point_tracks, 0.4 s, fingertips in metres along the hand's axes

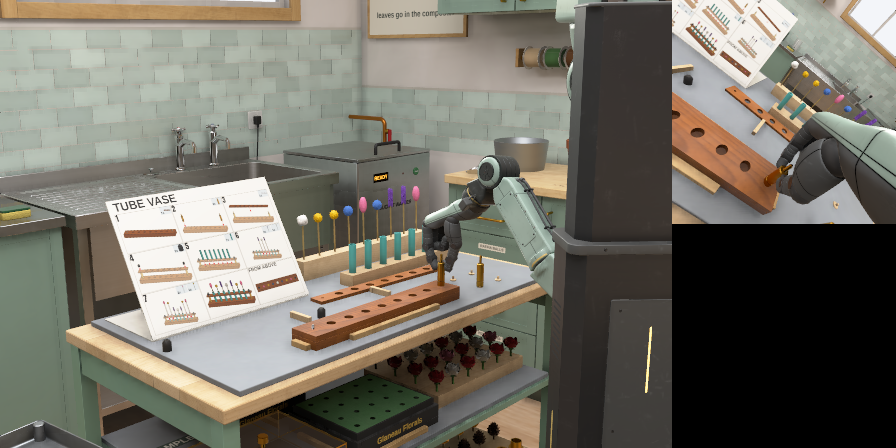R 239 91 1866, -2 97 26, -71 -20 68, 1, tips 12 41 148, 23 68 149, 8 54 84, -14 50 74. Base. Camera 592, -1 -98 -22
0: (442.8, 211.7, 1.835)
1: (443.4, 263.8, 1.859)
2: (436.1, 261.7, 1.873)
3 thumb: (0.012, 0.041, 0.148)
4 index: (0.023, 0.068, 0.149)
5 middle: (0.008, 0.054, 0.084)
6 ring: (-0.014, 0.050, 0.074)
base: (0.000, 0.000, 0.000)

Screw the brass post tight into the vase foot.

0: (443.2, 211.4, 1.835)
1: (445.2, 264.0, 1.855)
2: (435.1, 261.0, 1.875)
3 thumb: (0.014, 0.037, 0.148)
4 index: (0.026, 0.074, 0.150)
6 ring: (-0.013, 0.050, 0.073)
